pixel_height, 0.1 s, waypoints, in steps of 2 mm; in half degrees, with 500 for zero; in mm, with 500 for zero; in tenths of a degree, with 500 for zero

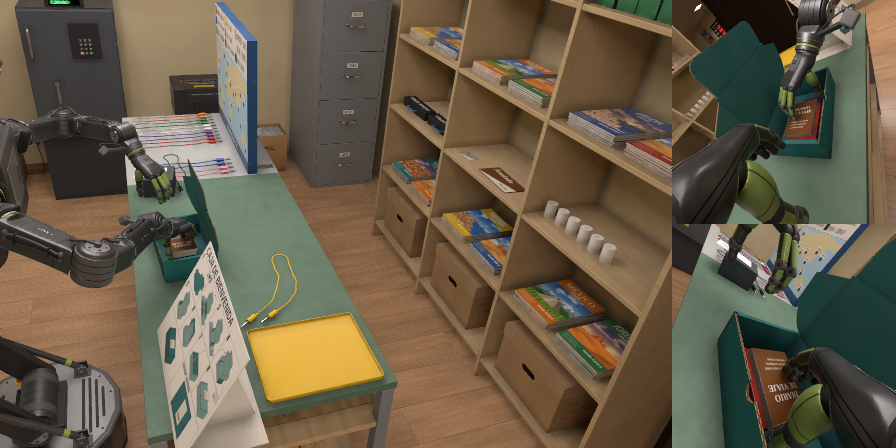R -423 1002 1450, 7 97 23, 24 -24 94, 77, tips 15 -1 125, 21 94 126, 5 88 125, -13 95 122, -27 95 107. L -543 925 1613, 6 99 -9, -86 10 50, 80, tips 15 1 124, 21 -94 126, 4 -94 125, -12 -95 122, -28 -96 107. Base. Camera 1899, 4 52 85, 100 -7 0

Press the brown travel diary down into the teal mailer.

R176247444497500502499t500500500i500500500m499499502r500500500l500500500 L155202482504525501500t500500501i500501500r500500500l500500500 B500500500
